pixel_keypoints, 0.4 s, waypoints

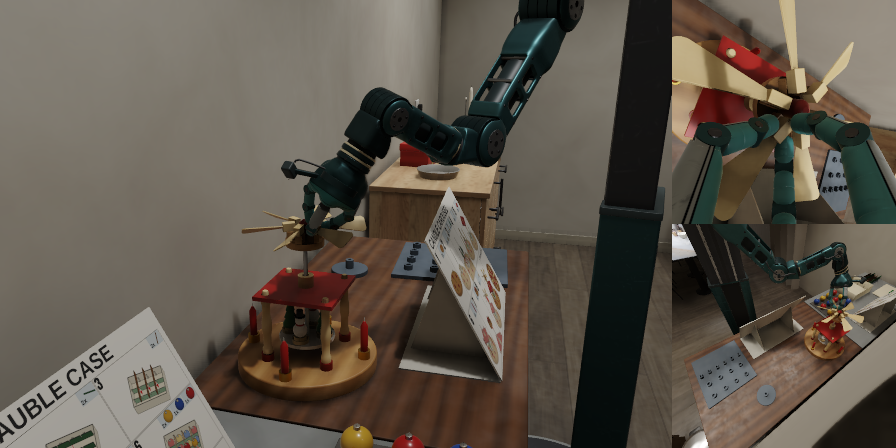R -35 0 1080, -37 59 72, 40 -60 70, 13, tips 0 -14 152, 14 8 152, -12 7 153. Base. Camera 612, -1 -96 -29

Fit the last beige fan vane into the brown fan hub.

R505433500475508498483489501t500498500i502501500m499500500 B500500500
